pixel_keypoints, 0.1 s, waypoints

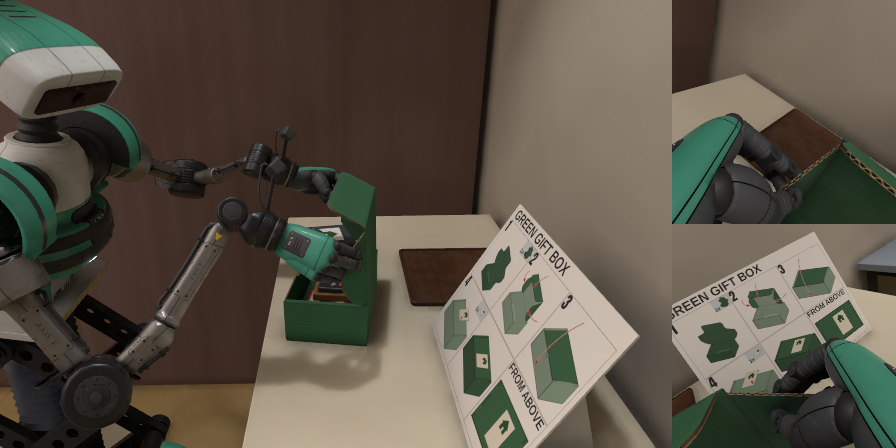R 30 61 941, 66 31 68, 62 28 -73, 0, tips 13 41 123, 23 53 125, 8 55 126, -10 40 61, -21 40 56. L 29 -46 1195, 67 70 -25, -61 34 -71, 0, tips 16 -37 124, 25 -53 127, 7 -50 124, -9 -40 59, -21 -40 53. Base. Camera 626, -1 -92 -39

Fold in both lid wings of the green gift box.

R457514543504541532512547527t504507498i499494498m498489495r500500497l500500499 L466428473504482479508477481t500486495i496510497m499503499r499499498l500499498 B500500501
